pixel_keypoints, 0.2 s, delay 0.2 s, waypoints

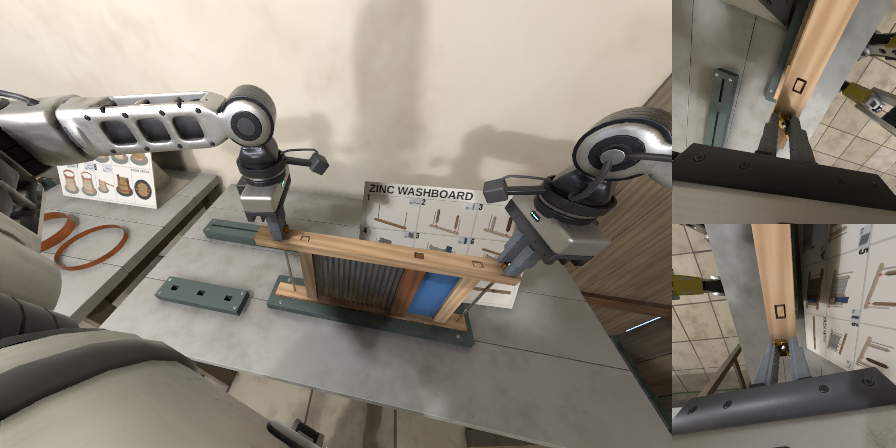R 293 66 377, 0 71 70, 6 -70 71, 15. L -109 11 433, 0 71 70, -4 70 -71, 15. Base. Head 24 45. Camera 582, 0 -71 -70

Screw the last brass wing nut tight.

R722477501672564517672551485 L429427500440512514446501486 B500500500
